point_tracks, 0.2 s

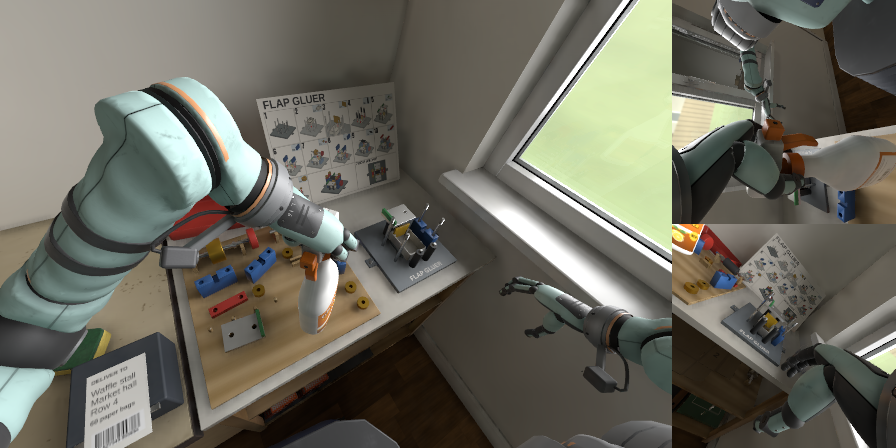R 348 166 482, -14 51 85, -26 -85 46, 64, tips 13 1 105, 18 78 105, 4 77 105. L -19 31 337, 3 29 96, -96 -26 11, 25, tips 14 -19 104, 18 -57 105, 4 -57 105. Base. Head -22 36. Camera 1259, 9 -65 -76
0: (577.3, 293.0, 0.380)
1: (531.0, 333.3, 0.463)
2: (504.6, 288.8, 0.502)
3: (0.013, 0.001, 0.105)
4: (0.018, 0.078, 0.105)
5: (0.004, 0.077, 0.105)
10: (309.6, 219.0, 0.222)
11: (304.8, 241.5, 0.339)
12: (337.3, 250.8, 0.334)
13: (0.014, -0.019, 0.104)
14: (0.018, -0.057, 0.105)
15: (0.004, -0.057, 0.105)
base: (0.000, 0.000, 0.000)
head: (-0.383, 0.627)

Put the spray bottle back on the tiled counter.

0: (577.6, 293.2, 0.380)
1: (531.2, 333.4, 0.463)
2: (504.8, 289.0, 0.501)
3: (0.013, 0.000, 0.105)
5: (0.003, 0.077, 0.106)
10: (310.1, 196.6, 0.201)
11: (310.3, 230.3, 0.318)
12: (333.9, 236.9, 0.315)
13: (0.016, -0.051, 0.092)
14: (0.017, -0.036, 0.097)
15: (0.004, -0.045, 0.100)
head: (-0.381, 0.628)
